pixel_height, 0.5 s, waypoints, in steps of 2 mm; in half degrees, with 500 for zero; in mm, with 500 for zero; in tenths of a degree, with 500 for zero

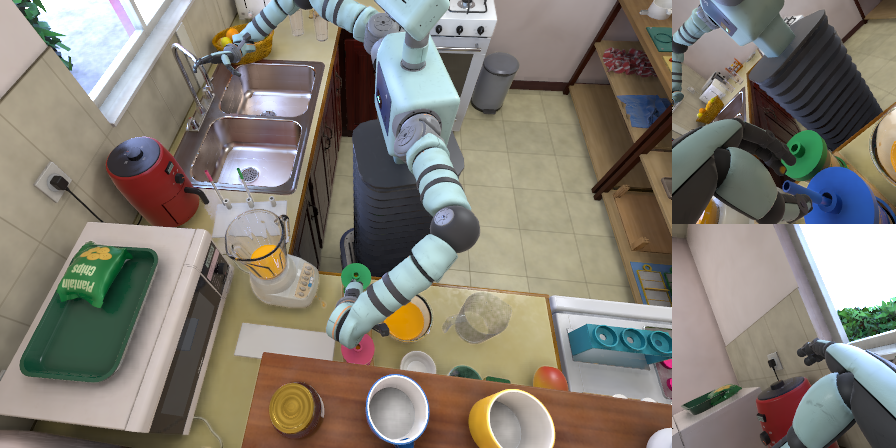R -437 752 1063, 13 19 -97, -92 -35 -19, 81, tips 13 -31 89, 18 110 90, 3 110 91. L 13 900 313, 4 100 8, -3 8 -100, 30, tips 12 -18 104, 20 -60 105, 5 -61 105. Base. Camera 2026, -4 85 52, 100 5 0

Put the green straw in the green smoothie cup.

R217073637500500500500t500501500i500500500m500501501 L344273593500500500499t500500500i500500500m500500500 B500500500
